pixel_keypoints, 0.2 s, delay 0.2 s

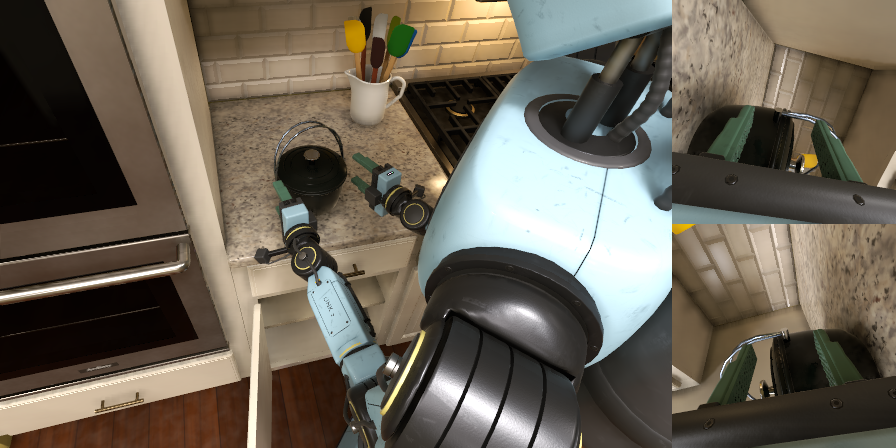R 53 -132 987, -61 -57 54, -2 70 72, 61. L -125 -57 902, -40 -65 64, 2 -71 -71, 61. Camera 1678, 6 -65 -76

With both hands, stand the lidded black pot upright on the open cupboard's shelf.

R548451512515392511515432510 L461506518441433517444474516
